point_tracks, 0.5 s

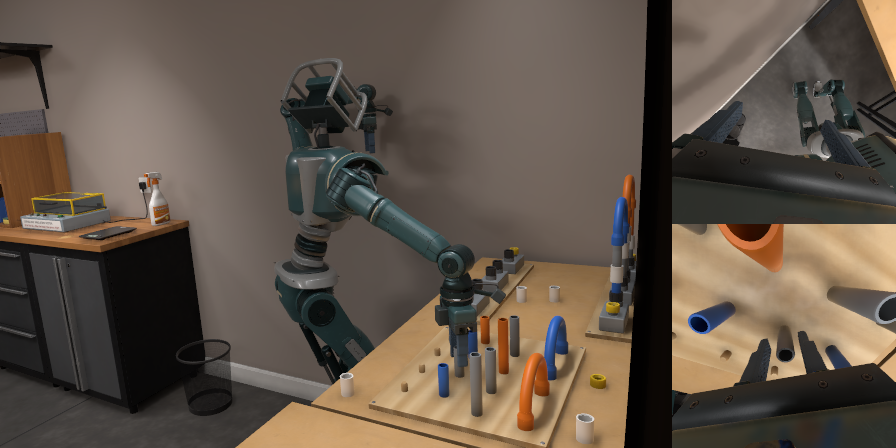R 261 280 1194, 7 98 20, 9 19 -98, 39. L 129 -284 2128, 8 98 20, 7 19 -98, 110. Base. Camera 585, -8 -98 -21
0: (456.3, 301.2, 1.171)
1: (453.7, 349.2, 1.223)
2: (462.2, 360.9, 1.166)
10: (367.0, 115.9, 2.104)
11: (371.4, 149.2, 2.065)
12: (366.9, 147.0, 2.192)
base: (0.000, 0.000, 0.000)

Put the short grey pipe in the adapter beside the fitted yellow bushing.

0: (456.3, 301.2, 1.171)
1: (456.4, 352.9, 1.204)
2: (459.4, 356.8, 1.185)
